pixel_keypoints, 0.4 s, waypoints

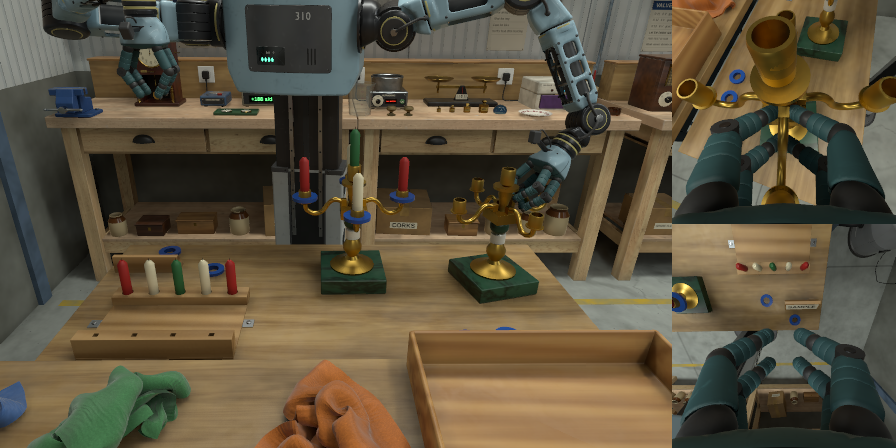R -365 -267 941, -1 91 42, -100 0 -1, 19, tips 18 -18 131, 19 18 131, -19 18 131, -19 -17 131. L 395 -51 1022, -64 77 5, -30 -32 90, 5, tips 18 10 130, 19 -11 130, -19 -6 130, -19 4 127. Base. Camera 574, 1 -91 -42

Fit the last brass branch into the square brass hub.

R307201501328299500305299500t500500500i500500500m500500500r500500500 L717398497678462497683466503t500476486i499538470m500532474r500473480 B500500501
